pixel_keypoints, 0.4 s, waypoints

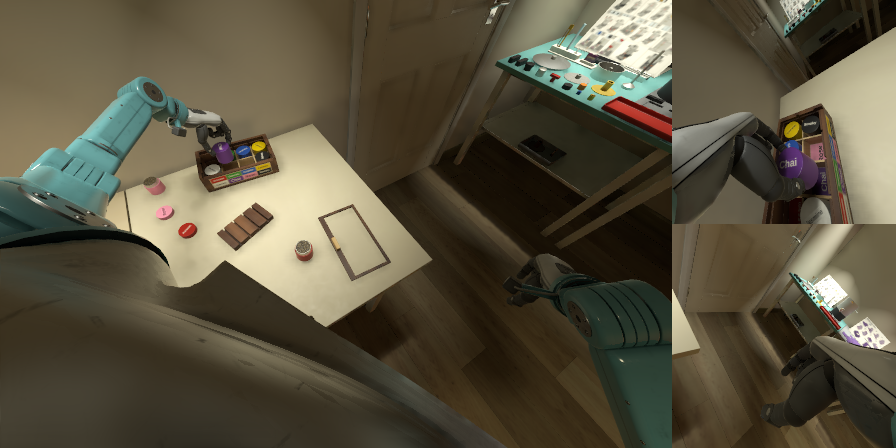R 371 129 485, 0 54 84, 61 -67 42, 33, tips 16 14 124, 15 79 125, 6 44 74. L -356 -239 733, 0 54 84, -57 69 -45, 28, tips 15 -17 124, 15 -75 126, 7 -45 63. Base. Head 31 57. Camera 620, 0 -54 -84

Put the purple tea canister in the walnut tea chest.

R727558500676606503683580497t500500500i500500500m500500500 L368335522382393523390385514t501487498i501512498m500500500
